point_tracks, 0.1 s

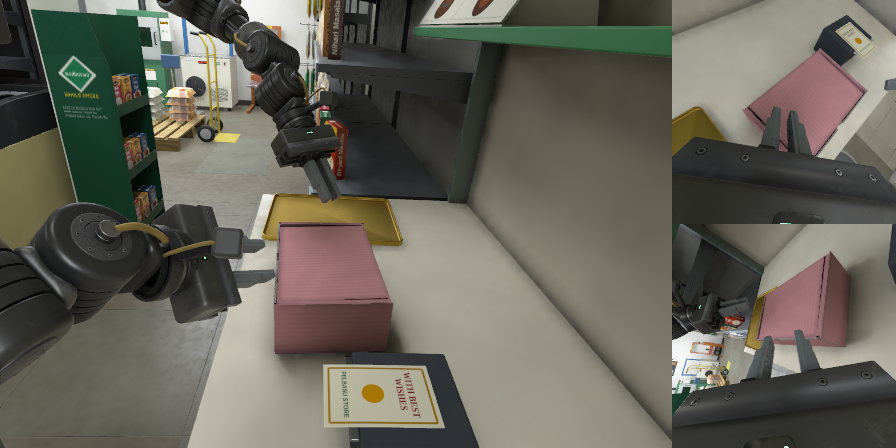R -96 46 486, 50 7 87, 36 89 -28, 30. L -11 -52 675, 42 89 -16, -75 25 -61, 11. Base. Camera 405, 6 -89 -44
0: (174.6, 261.4, 0.382)
1: (251.0, 241.9, 0.493)
2: (263.4, 278.8, 0.479)
10: (299.9, 132.5, 0.694)
11: (321.4, 194.4, 0.666)
12: (335.1, 190.8, 0.685)
base: (0.000, 0.000, 0.000)

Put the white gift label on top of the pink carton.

0: (157.4, 278.9, 0.366)
1: (247.7, 250.0, 0.471)
2: (256.8, 290.6, 0.460)
10: (299.9, 132.6, 0.694)
11: (321.4, 194.5, 0.666)
12: (335.2, 190.9, 0.685)
